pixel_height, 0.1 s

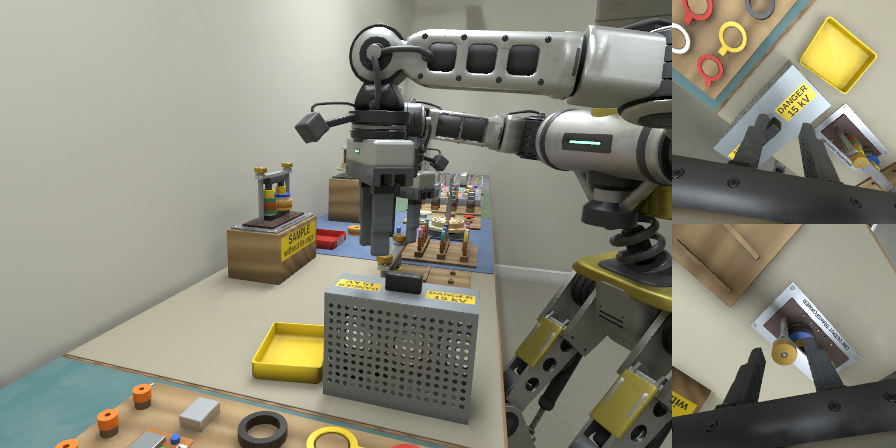R 125 200 812, 0 100 0, 65 0 -76, 44. L 49 136 517, 0 100 0, -23 0 97, 36. Base. Camera 335, 0 22 98, 100 -2 0

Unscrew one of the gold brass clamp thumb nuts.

R399233135500559499500 L373239199 B500500500
